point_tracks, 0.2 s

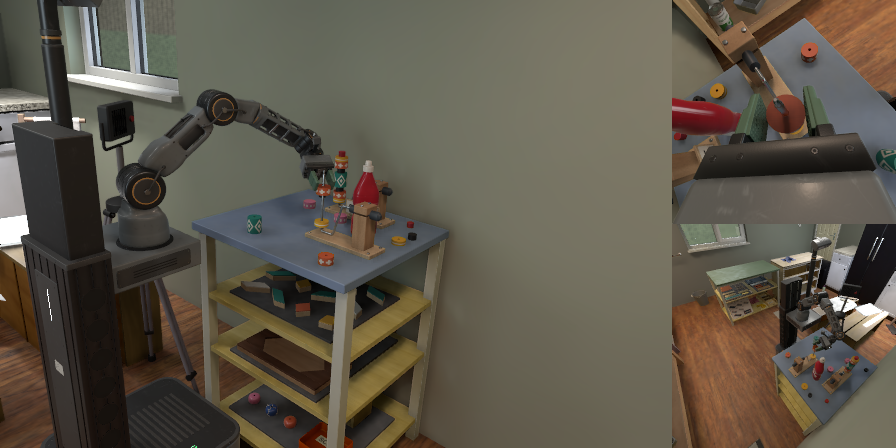R -38 -127 1618, 31 77 -55, -91 9 -40, 45. Base. Camera 1527, 6 -94 -35
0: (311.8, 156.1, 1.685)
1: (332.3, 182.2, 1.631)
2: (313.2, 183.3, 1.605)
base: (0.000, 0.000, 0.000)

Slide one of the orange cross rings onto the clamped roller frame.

0: (311.5, 165.0, 1.695)
1: (330.5, 191.3, 1.640)
2: (314.2, 192.4, 1.617)
